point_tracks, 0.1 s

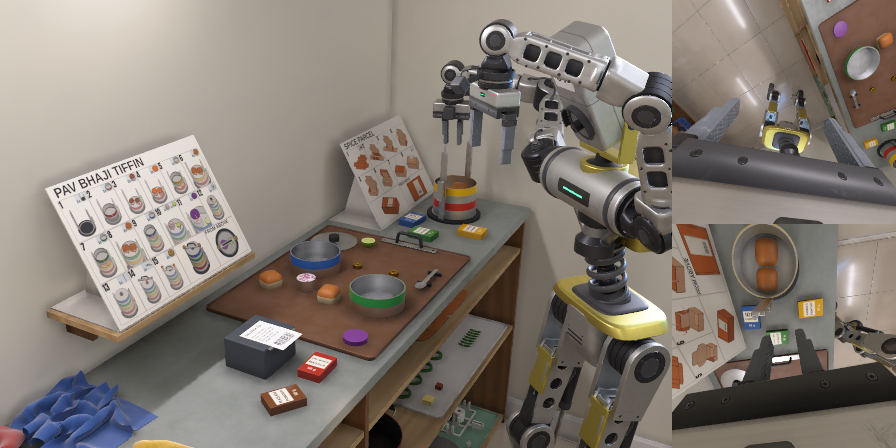R 355 -255 2286, 6 91 42, 91 13 -40, 30. L 295 -145 1441, 0 92 38, -30 -37 88, 110. Base. Camera 928, 0 -92 -38
0: (451.9, 100.6, 2.236)
1: (443.7, 138.4, 2.296)
2: (459.7, 139.7, 2.276)
10: (493.9, 85.4, 1.395)
11: (473.4, 138.5, 1.499)
12: (505.8, 157.4, 1.384)
base: (0.000, 0.000, 0.000)

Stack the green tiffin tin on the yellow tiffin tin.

0: (447.8, 107.9, 2.194)
1: (438.9, 146.4, 2.252)
2: (455.6, 147.5, 2.236)
10: (493.9, 85.5, 1.395)
11: (473.4, 138.6, 1.499)
12: (505.8, 157.5, 1.384)
